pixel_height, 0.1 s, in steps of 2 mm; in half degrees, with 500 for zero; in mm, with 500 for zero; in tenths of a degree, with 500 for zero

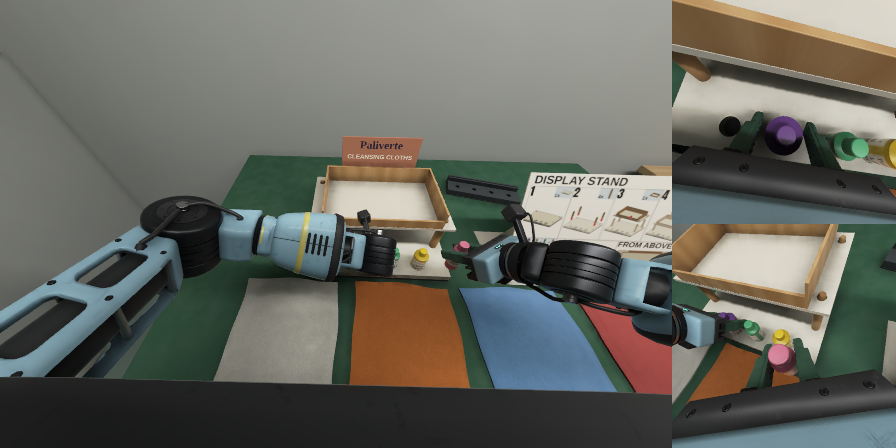R 266 418 296, -35 68 64, 88 -1 48, 27. L 81 514 355, 4 82 58, 100 1 -7, 57. Base. Camera 1372, 0 74 67, 100 0 0

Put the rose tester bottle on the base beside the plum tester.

R451250477500501500486 L364253434500500500500 B500500500
